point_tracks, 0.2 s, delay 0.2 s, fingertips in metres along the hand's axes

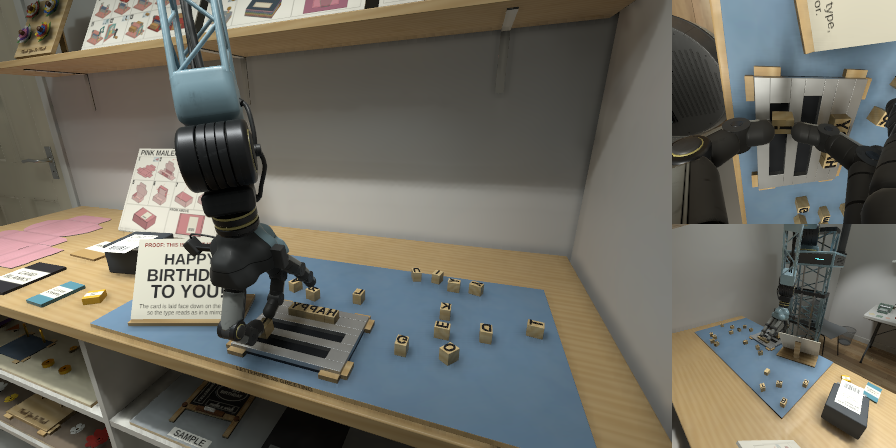R -116 159 555, 10 88 47, 35 -47 81, 16, tips 0 -22 158, 30 113 166, 0 18 160, -30 113 166. Camera 374, -3 -95 -31
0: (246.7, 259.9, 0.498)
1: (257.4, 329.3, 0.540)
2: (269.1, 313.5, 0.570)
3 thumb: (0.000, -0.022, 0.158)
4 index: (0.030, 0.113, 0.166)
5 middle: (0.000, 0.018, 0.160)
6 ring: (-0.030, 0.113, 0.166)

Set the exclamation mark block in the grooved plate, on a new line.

0: (246.9, 261.6, 0.499)
1: (258.0, 330.0, 0.543)
2: (268.3, 315.9, 0.569)
3 thumb: (0.000, -0.020, 0.157)
5 middle: (0.000, 0.016, 0.159)
